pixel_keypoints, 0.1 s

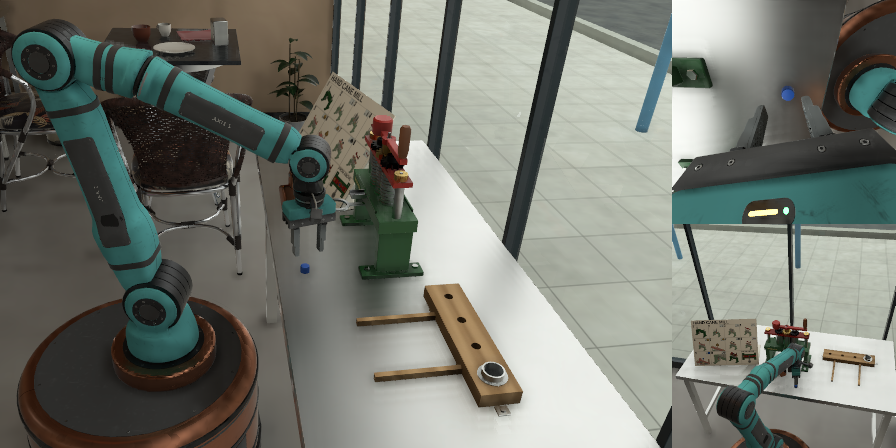R -64 54 1389, -5 86 51, -91 17 -38, 49. Base. Camera 810, 5 -86 -50

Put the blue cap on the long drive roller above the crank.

R470473502482538502455546501 B500500500
